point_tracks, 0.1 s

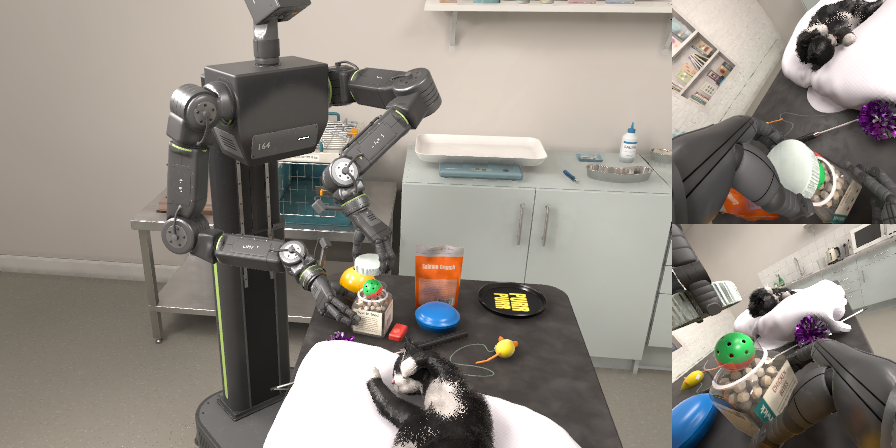R 48 189 1433, 89 45 1, -19 39 -90, 77, tips 12 -8 104, 20 84 106, 6 81 105, -8 36 47, -18 35 43. L 75 87 1382, 0 92 40, -76 -25 60, 60, tips 13 -1 105, 20 -73 106, 5 -73 106, -8 -36 47, -18 -35 43. Camera 783, -1 -92 -40
0: (308.6, 283.9, 1.432)
1: (360.3, 297.6, 1.476)
2: (353.2, 320.0, 1.389)
3: (0.012, -0.008, 0.104)
4: (0.020, 0.084, 0.106)
5: (0.006, 0.081, 0.105)
6: (-0.008, 0.036, 0.047)
7: (-0.018, 0.035, 0.043)
10: (371.1, 211.7, 1.335)
11: (355.6, 258.3, 1.406)
12: (385.1, 269.2, 1.358)
13: (0.013, -0.001, 0.105)
14: (0.020, -0.073, 0.106)
15: (0.005, -0.073, 0.106)
16: (-0.008, -0.036, 0.047)
17: (-0.018, -0.035, 0.043)

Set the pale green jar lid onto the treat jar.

0: (308.6, 283.9, 1.431)
1: (360.5, 297.3, 1.478)
2: (353.2, 320.5, 1.387)
3: (0.012, -0.012, 0.103)
4: (0.020, 0.087, 0.105)
5: (0.006, 0.090, 0.105)
6: (-0.008, 0.035, 0.049)
7: (-0.018, 0.034, 0.045)
10: (371.1, 211.7, 1.335)
11: (358.4, 259.3, 1.401)
12: (382.2, 268.1, 1.363)
13: (0.015, -0.020, 0.105)
14: (0.018, -0.065, 0.106)
15: (0.005, -0.063, 0.105)
16: (-0.009, -0.036, 0.046)
